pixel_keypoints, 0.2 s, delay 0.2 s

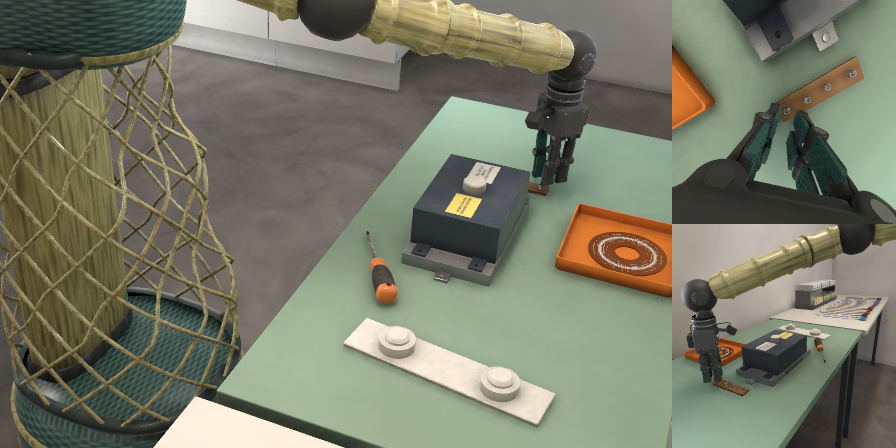R 400 -99 1724, -3 84 55, -35 -52 78, 20. Camera 1701, 3 -84 -54

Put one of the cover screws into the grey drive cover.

R721344504716436505706423502
